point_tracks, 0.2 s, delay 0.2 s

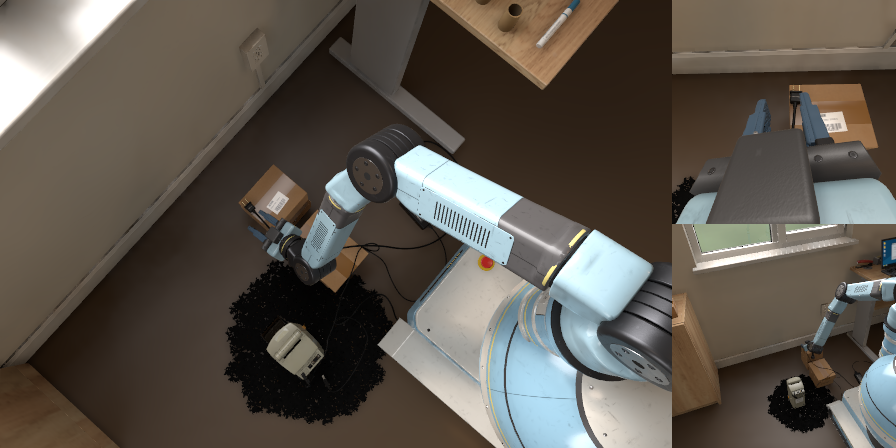R -205 -4 1498, -69 -46 57, 56 -83 2, 40. Camera 1764, 2 -14 -99
0: (286.8, 243.0, 1.430)
1: (251.8, 231.0, 1.498)
2: (264.5, 212.4, 1.499)

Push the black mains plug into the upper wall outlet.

0: (276.6, 233.1, 1.442)
1: (246.6, 219.1, 1.519)
2: (262.6, 203.8, 1.526)
